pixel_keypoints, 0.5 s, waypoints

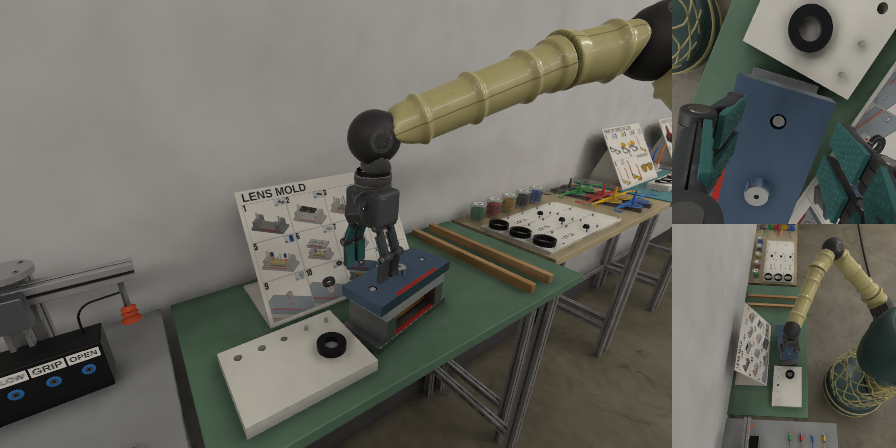R 65 73 623, 1 92 39, -69 -27 67, 70. Camera 475, -2 -92 -38

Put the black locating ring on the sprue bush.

R496535442515643444480609449
